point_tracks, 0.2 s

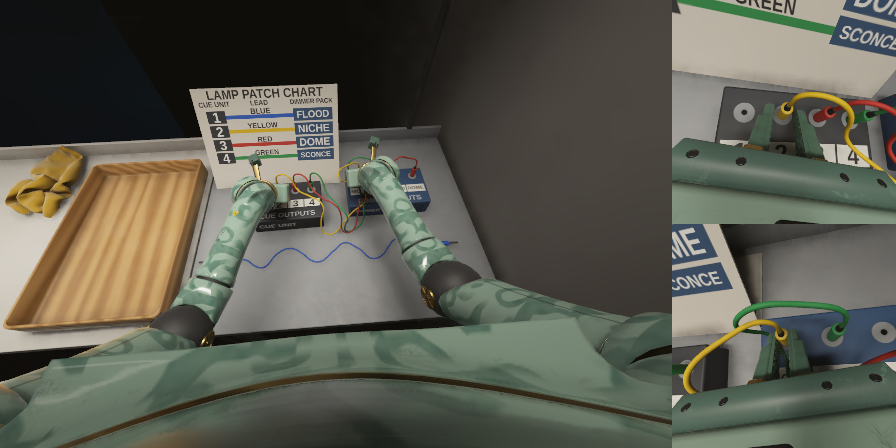R 71 -150 779, -14 -19 97, 98 -17 11, 12. L -177 -103 752, 3 -22 98, 100 2 -2, 25. Base. Head -4 59. Camera 676, 0 -51 -86
0: (368.0, 175.1, 0.663)
1: (352.6, 175.7, 0.778)
2: (362.6, 174.2, 0.781)
10: (264.4, 192.6, 0.635)
11: (284.0, 188.9, 0.752)
12: (269.0, 188.6, 0.753)
base: (0.000, 0.000, 0.000)
head: (-0.075, 1.032)

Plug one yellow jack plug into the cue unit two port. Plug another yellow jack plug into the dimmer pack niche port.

0: (367.9, 175.1, 0.663)
1: (350.6, 176.3, 0.777)
2: (364.6, 174.2, 0.782)
10: (264.5, 192.4, 0.635)
11: (284.0, 188.8, 0.752)
12: (269.0, 188.5, 0.753)
